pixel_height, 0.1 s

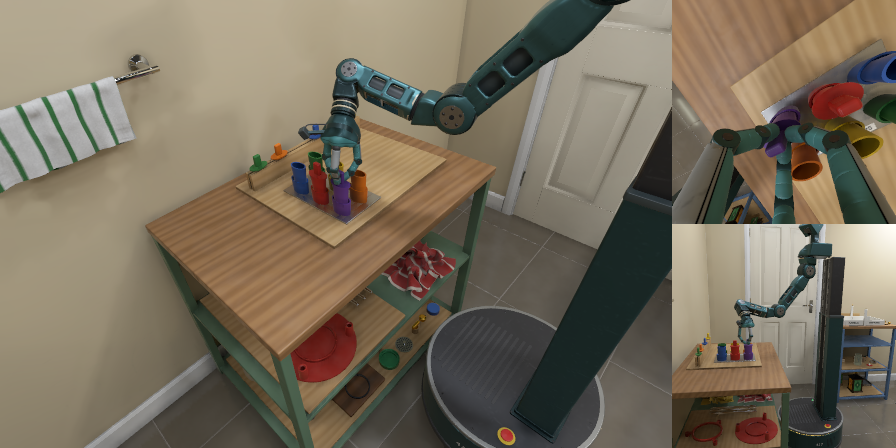R -29 555 841, -11 98 -14, 24 16 96, 9, tips 0 -15 151, 9 5 149, -11 6 150. Base. Camera 679, -4 65 76, 100 6 0

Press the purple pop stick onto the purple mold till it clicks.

R338175126500500501491t500500500i500500500m500500500 B500500500
